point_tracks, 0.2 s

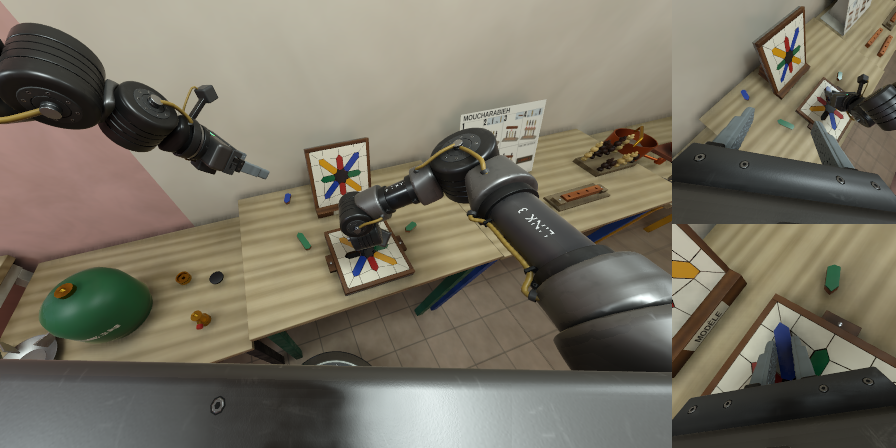R 134 28 767, 28 1 96, 89 37 -27, 22. L -194 -136 513, 44 8 89, 73 55 -41, 80. Base. Head 1 53. Camera 1486, 0 -60 -80
0: (369.2, 232.1, 0.652)
1: (368.4, 228.9, 0.772)
2: (379.8, 233.6, 0.761)
10: (198.4, 142.3, 0.405)
11: (263.1, 173.5, 0.492)
12: (238.1, 154.3, 0.533)
base: (0.000, 0.000, 0.000)
head: (0.017, 0.933)

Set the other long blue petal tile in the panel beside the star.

0: (369.0, 233.0, 0.656)
1: (369.4, 230.1, 0.776)
2: (378.2, 233.7, 0.767)
10: (198.5, 142.3, 0.405)
11: (263.3, 173.5, 0.492)
12: (238.2, 154.3, 0.533)
